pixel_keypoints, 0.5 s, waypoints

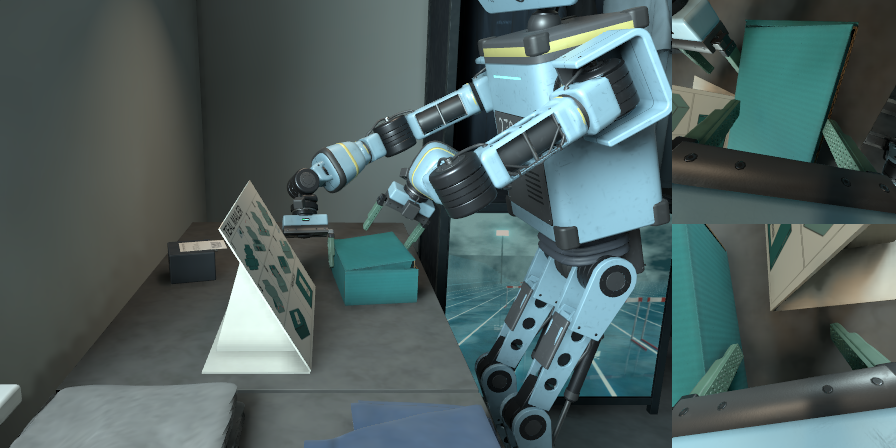R -71 98 1549, 6 96 -28, -99 3 -14, 109. L 125 25 1514, -49 77 40, 87 43 24, 104. Base. Camera 540, 1 -97 -26

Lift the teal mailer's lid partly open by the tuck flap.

R468489500498556500443559500 L574435494567511494526480494 B500500500
